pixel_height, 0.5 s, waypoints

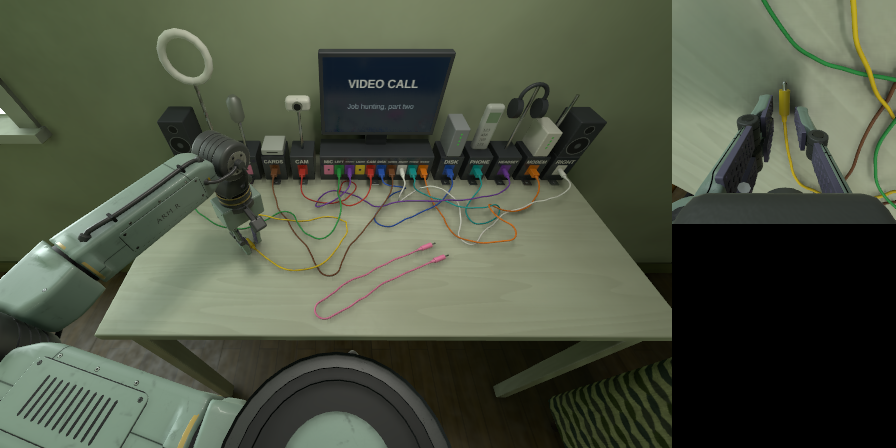R -202 539 407, -4 100 3, 73 1 69, 23. Base. Head 0 50. Camera 570, 0 76 65, 100 0 0

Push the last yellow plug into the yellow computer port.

R250243018500500500486 B500500500
